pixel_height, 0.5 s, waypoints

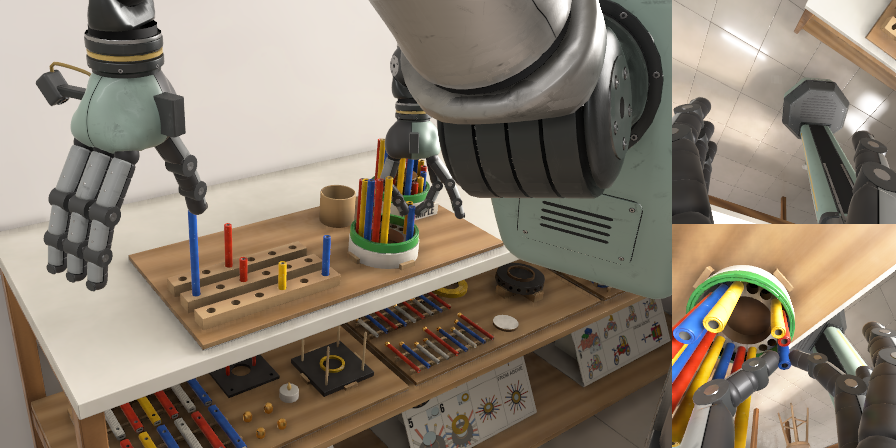R 152 527 1091, 5 98 -21, 100 -7 -6, 6, tips 0 -13 144, 23 78 145, 0 11 146, -23 78 145. L -160 309 572, 0 100 0, 51 0 86, 126, tips 0 76 145, 23 -74 147, 0 -74 147, -23 -74 147. Base. Camera 633, 2 46 89, 100 -5 0

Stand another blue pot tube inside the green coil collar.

R410216087500500500494t500508496i500500500m500486494r500500500 L140227324 B500500500
